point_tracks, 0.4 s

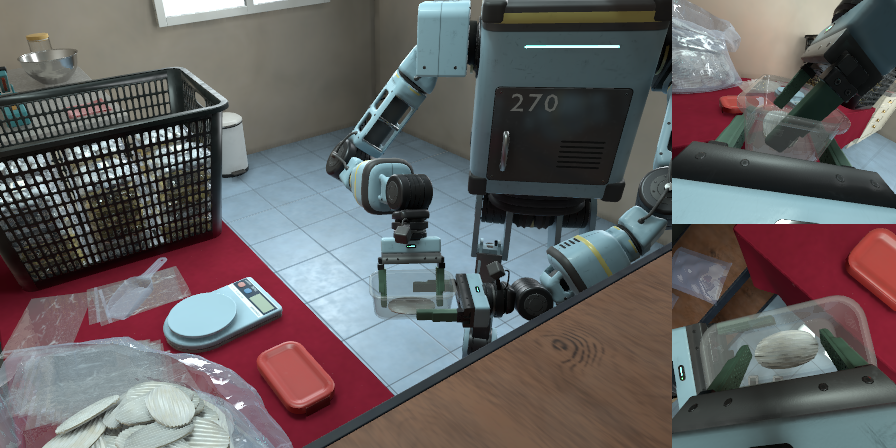R 146 147 1072, 3 100 5, -100 3 6, 95. L 165 148 1078, -100 2 6, 4 -50 86, 76. Camera 782, -5 -87 -50
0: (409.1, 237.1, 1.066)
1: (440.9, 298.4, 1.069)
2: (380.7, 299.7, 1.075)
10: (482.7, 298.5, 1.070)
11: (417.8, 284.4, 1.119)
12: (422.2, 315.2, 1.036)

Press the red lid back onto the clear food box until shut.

0: (409.4, 226.6, 1.055)
1: (441.4, 288.7, 1.057)
2: (380.7, 290.0, 1.064)
10: (482.7, 298.4, 1.070)
11: (418.0, 285.8, 1.115)
12: (422.0, 313.4, 1.040)
